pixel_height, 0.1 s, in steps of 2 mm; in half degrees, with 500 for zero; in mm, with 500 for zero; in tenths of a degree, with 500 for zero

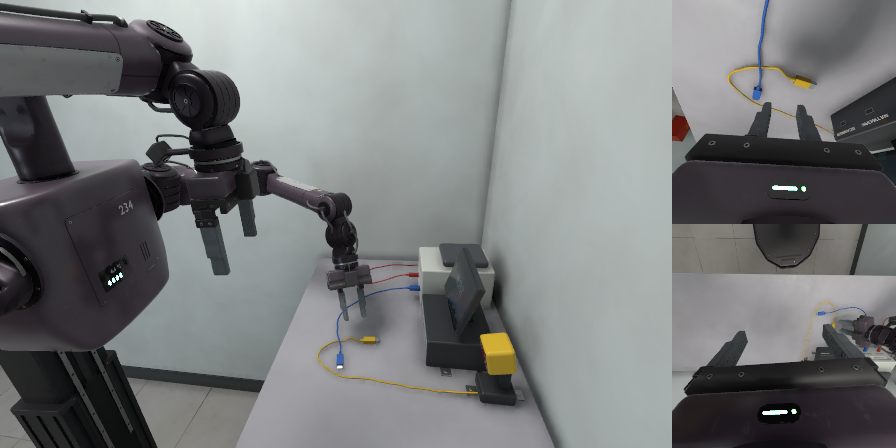R -166 213 436, 0 100 0, 8 0 100, 110. L 10 547 674, 10 89 -44, 98 0 22, 36. Base. Camera 1479, -3 40 92, 100 7 0

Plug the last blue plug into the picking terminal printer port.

R236245633 L343328457502520500500 B500500500
